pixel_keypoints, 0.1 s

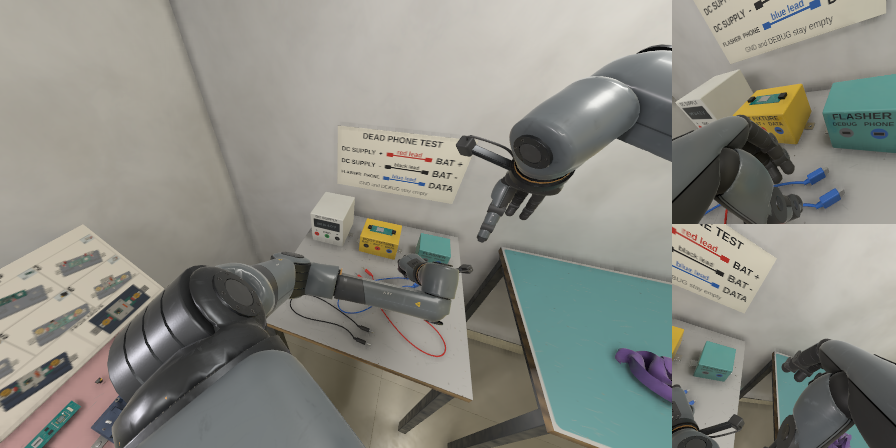R 306 -7 430, 0 76 65, 72 -45 53, 96, tips 17 -13 122, 29 106 123, 6 107 125, -18 107 121. L 255 168 734, 20 61 76, 38 67 -64, 23, tips 17 -27 123, 25 -66 124, 6 -67 125, -13 -40 67. Base. Head 46 41. Camera 698, 0 -76 -65

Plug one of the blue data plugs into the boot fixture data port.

R692405499 L582554508582585514577573504t500500500i500500500m500500500r500500501 B500500500
